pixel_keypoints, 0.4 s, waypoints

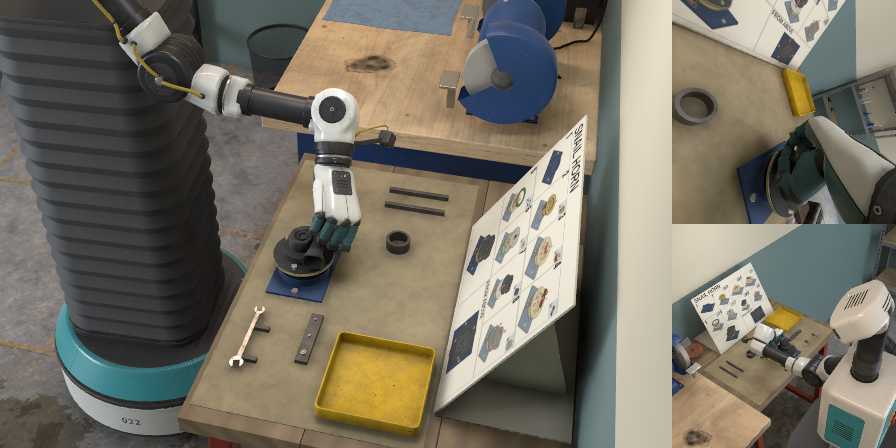R -14 40 1430, -33 80 51, 36 60 -71, 0, tips 18 39 105, 19 51 107, 7 44 66, -10 42 59, -21 41 54. Base. Camera 1010, 0 -76 -65

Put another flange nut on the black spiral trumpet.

R515447501488528502493542499t500494501i499510501m500497505r500499505l501497504 B500500500
